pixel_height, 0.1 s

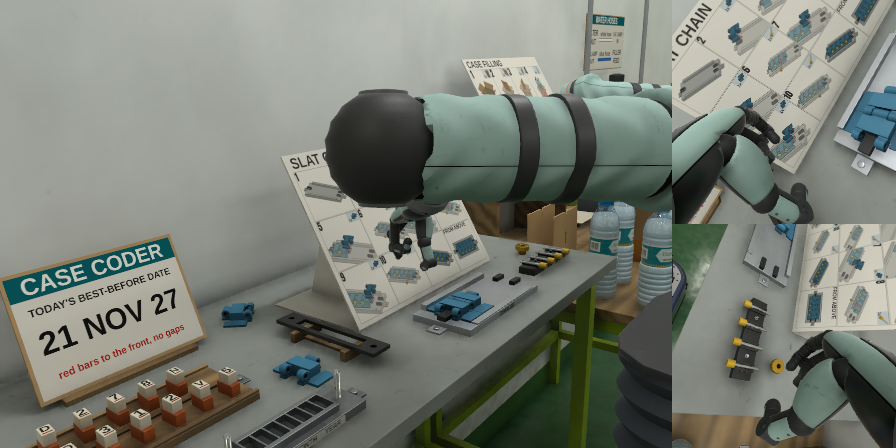R 446 272 1191, 27 94 20, -91 32 -26, 24, tips 13 14 91, 13 64 91, 5 37 62. L 97 280 827, 1 100 1, 48 0 -88, 33, tips 12 -8 92, 12 -70 92, 5 -37 62. Base. Camera 395, -1 25 97, 100 5 0

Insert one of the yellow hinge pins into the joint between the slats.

R559199119497470494501t500500500i500500500m500500500 L388261131500514501501t500501501i500500500m500500500 B500500500
